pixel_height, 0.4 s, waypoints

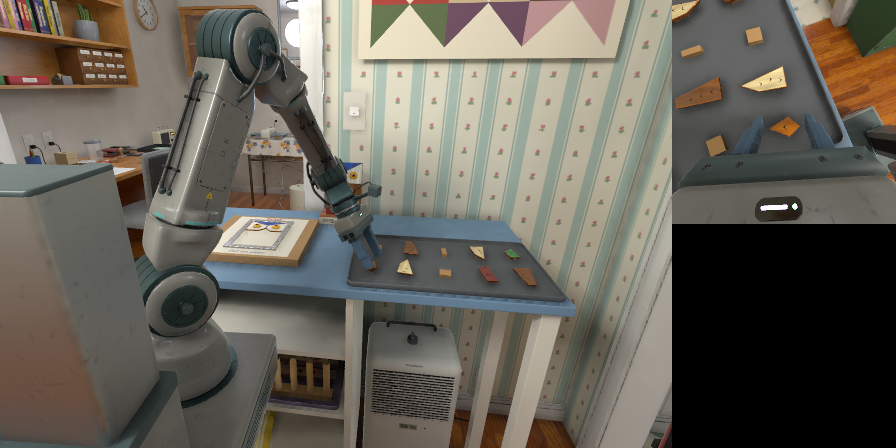R 89 385 763, 47 86 -20, -40 0 -92, 58. Base. Camera 421, 0 36 93, 100 0 0

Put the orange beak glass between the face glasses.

R372259029 B500500500
